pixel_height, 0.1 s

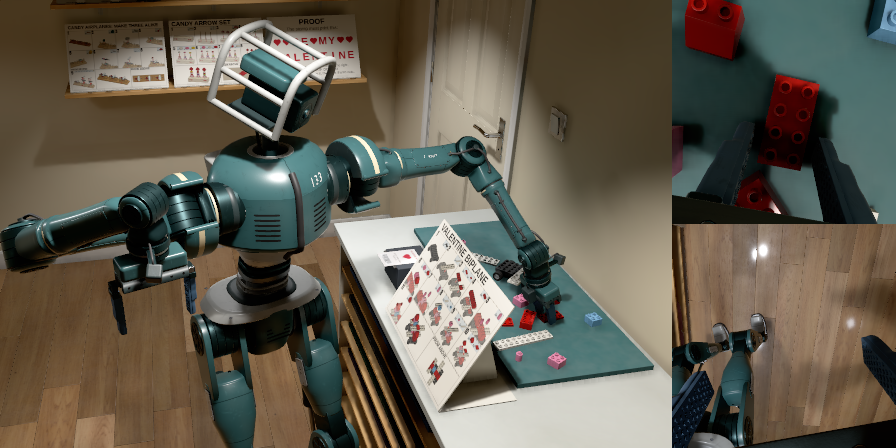R -295 720 1039, 0 100 0, -85 0 -52, 110. L 572 1105 1622, 32 94 12, 38 -1 -93, 44. Base. Camera 1136, 1 46 89, 100 -1 0

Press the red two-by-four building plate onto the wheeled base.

R156315417 L545309045500500501500 B500500500
